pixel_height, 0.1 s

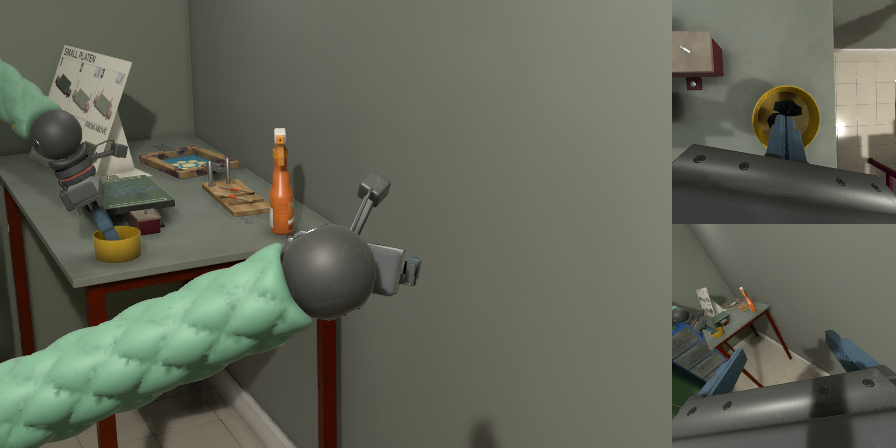R 24 396 1085, 16 27 95, 97 13 -20, 110. L -410 601 1761, 38 92 7, 20 0 -98, 1. Base. Camera 639, 0 31 95, 100 1 0

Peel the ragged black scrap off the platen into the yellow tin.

R359255242500500500500 L111236036500500500499 B500500500
